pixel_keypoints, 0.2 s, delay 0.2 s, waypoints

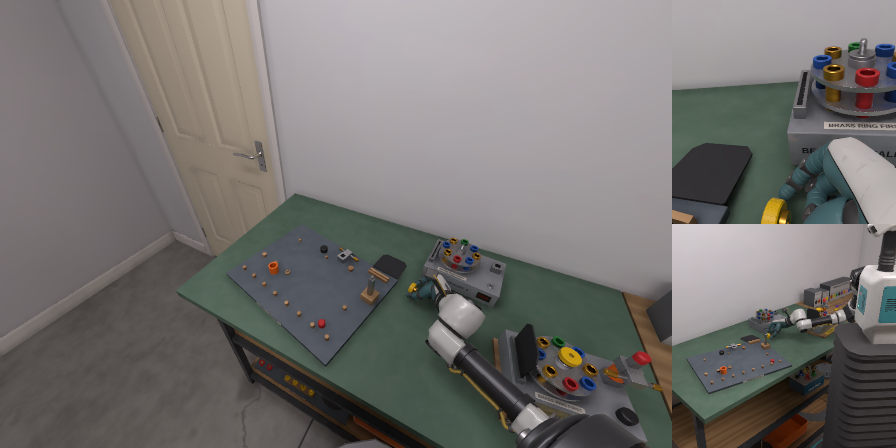R 237 195 787, -50 30 81, 66 -47 59, 25, tips 14 19 125, 15 75 125, 6 44 66, -10 42 58, -22 41 53. Base. Head -22 38. Camera 1524, 0 -78 -62

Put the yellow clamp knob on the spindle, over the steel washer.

R602572504572603496581586503t500499500i500500500m500500507r500499506l501498506 B500500499
